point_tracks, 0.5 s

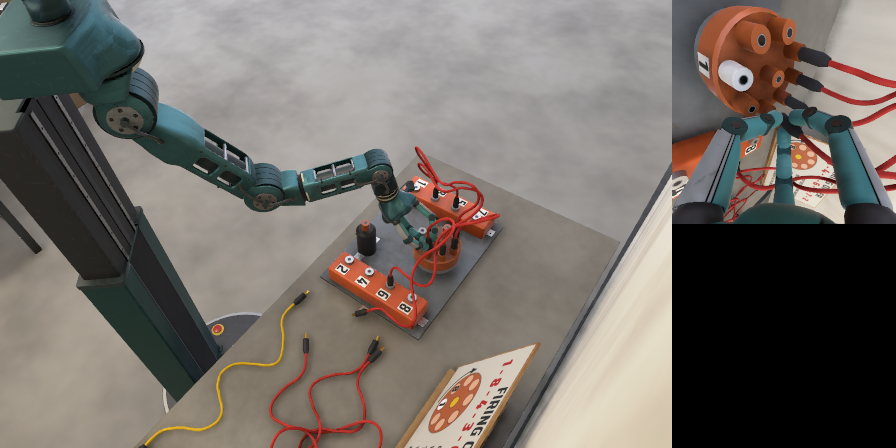R 226 42 1288, 65 74 15, 26 -3 -97, 12, tips 0 -11 152, 13 8 151, -14 8 152. Base. Camera 1180, -8 -64 -77
0: (394.9, 203.8, 1.269)
1: (422.5, 239.7, 1.303)
2: (428.1, 239.8, 1.272)
3: (0.000, -0.011, 0.152)
4: (0.013, 0.008, 0.151)
5: (-0.014, 0.008, 0.152)
base: (0.000, 0.000, 0.000)

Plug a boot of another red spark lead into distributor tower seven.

0: (395.7, 205.6, 1.272)
1: (423.2, 241.6, 1.303)
2: (426.8, 241.9, 1.284)
3: (0.000, -0.013, 0.153)
4: (0.003, 0.003, 0.146)
5: (-0.003, 0.002, 0.146)
